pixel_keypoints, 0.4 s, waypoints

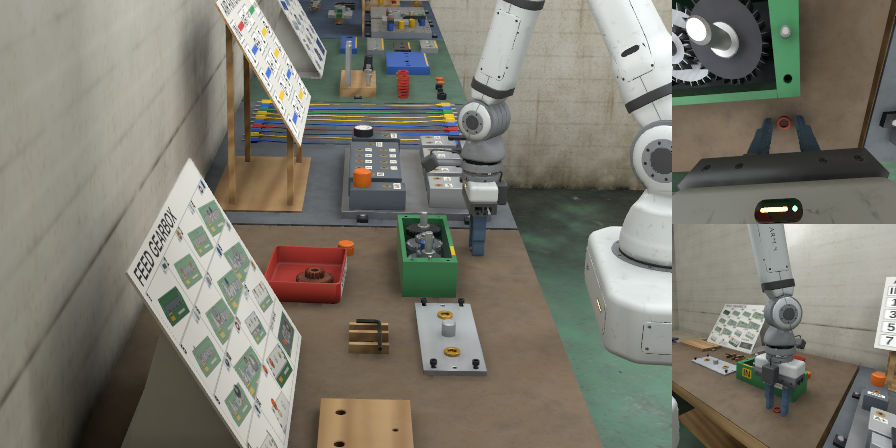R 243 36 1935, -1 95 33, 0 -33 95, 33. Base. Camera 672, 1 -95 -33

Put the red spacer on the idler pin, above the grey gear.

R642431501639533509638526493 B500500500
